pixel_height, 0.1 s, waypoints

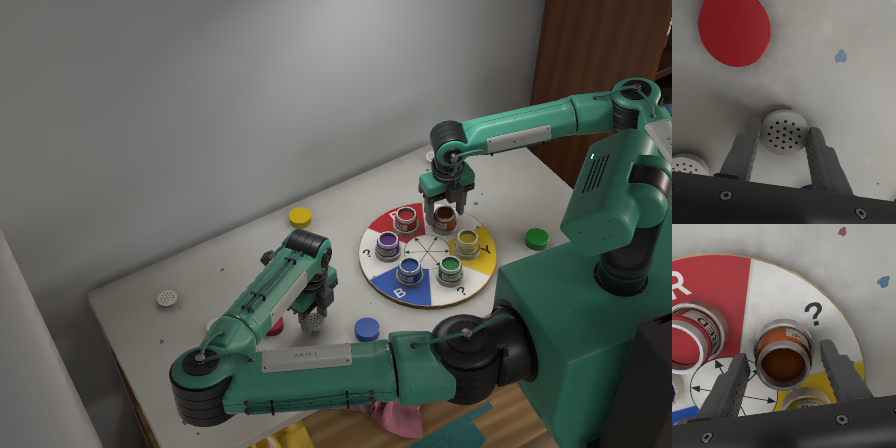R 177 1414 1351, 0 100 0, 93 0 38, 63. L -107 1436 1087, 0 100 0, 61 0 79, 41. Base. Camera 1465, -3 73 68, 100 4 0

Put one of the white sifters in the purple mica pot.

R443194082500500500498 L316302070500500499490 B500500500
